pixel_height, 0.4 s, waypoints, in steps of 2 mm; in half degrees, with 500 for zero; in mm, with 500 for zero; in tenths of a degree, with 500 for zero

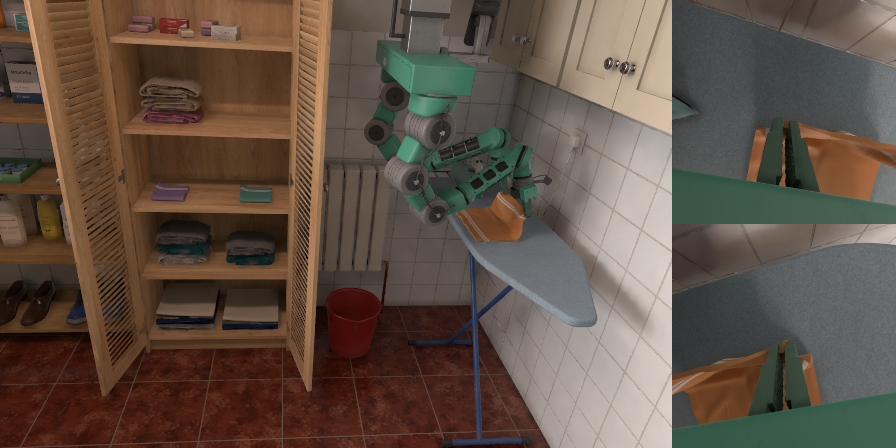R 752 736 1642, 35 94 3, 9 0 -100, 6. L 727 736 1841, 35 94 3, 9 0 -100, 6. Base. Camera 1705, 3 44 90, 100 -6 0

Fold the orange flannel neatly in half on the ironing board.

R516212489502500480498 L493191489502500480499 B500500500
